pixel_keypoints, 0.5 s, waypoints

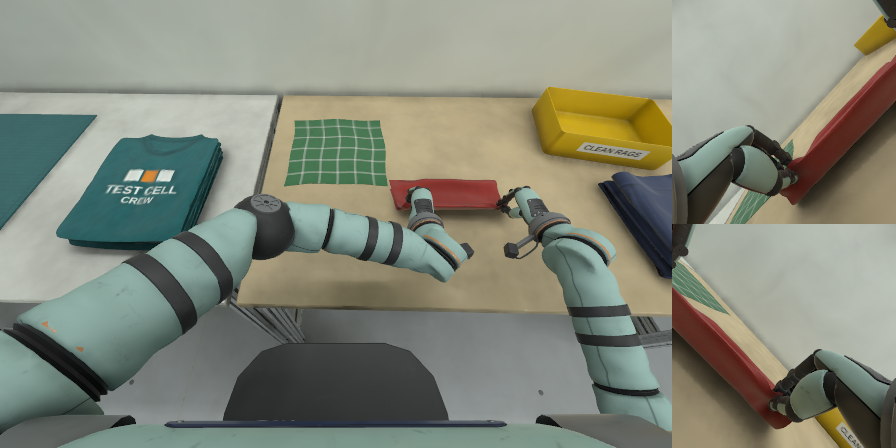R 394 -48 605, 0 -2 100, 0 -100 -2, 0, tips 12 32 104, 18 39 105, 4 39 104. L 183 -48 605, 0 -2 100, 0 100 2, 0, tips 13 -34 104, 18 -45 105, 3 -41 104. Base. Head 0 52. Camera 529, 0 -54 -84

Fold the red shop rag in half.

R706491497664497498664484497t505532483i497479488m501491495 L594492497575497498575484497t504470483i497519489m502510494 B500500500 E500499
